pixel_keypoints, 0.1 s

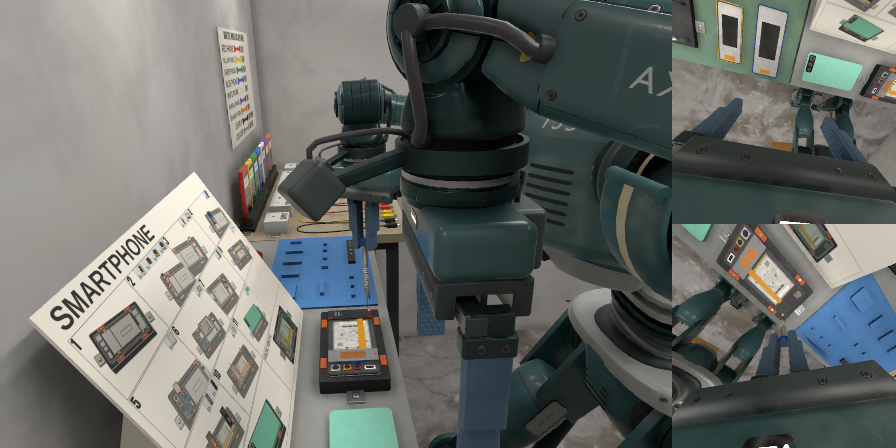R 45 26 715, 5 94 35, -85 -14 51, 13. L 74 95 300, 5 94 35, -1 -35 94, 110. Base. Camera 1248, -5 -94 -35

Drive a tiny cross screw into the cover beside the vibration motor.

R526413501535526508522524495 L620453500
